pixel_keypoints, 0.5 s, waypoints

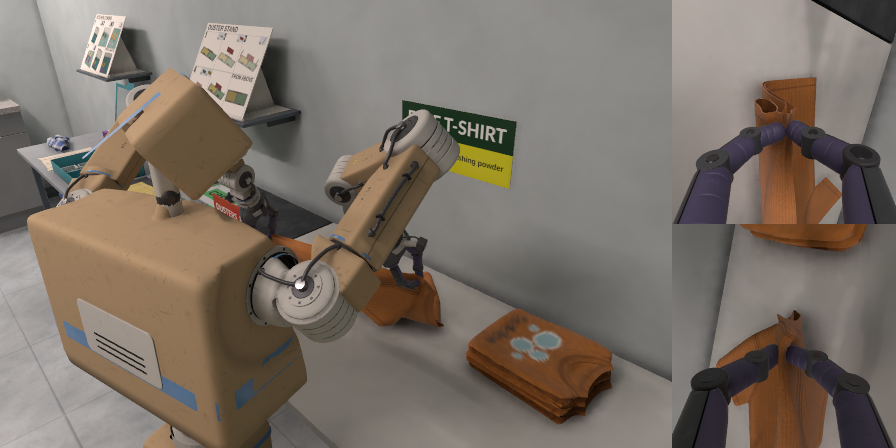R 178 120 1146, 52 65 56, -48 76 -45, 0, tips 0 -9 145, 0 8 146. L -175 29 1370, 23 60 77, 48 -76 44, 0, tips 0 10 144, 0 -6 143. Base. Camera 1579, -5 -90 -44

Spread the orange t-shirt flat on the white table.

R545563487571613484567624483t500511495i500483491 L408502489425542487420550486t500476486i500531479 B500500500
